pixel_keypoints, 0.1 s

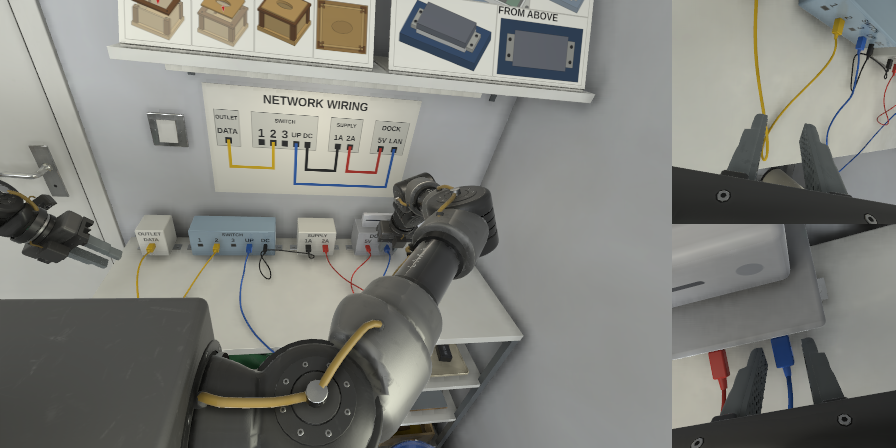R 162 73 979, -14 53 84, 99 2 16, 33. L -487 73 672, 43 49 76, 87 -45 -20, 31. Base. Camera 654, 11 -81 -57

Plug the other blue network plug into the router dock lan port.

R564497479544528481561528481 L210510500 B500500500
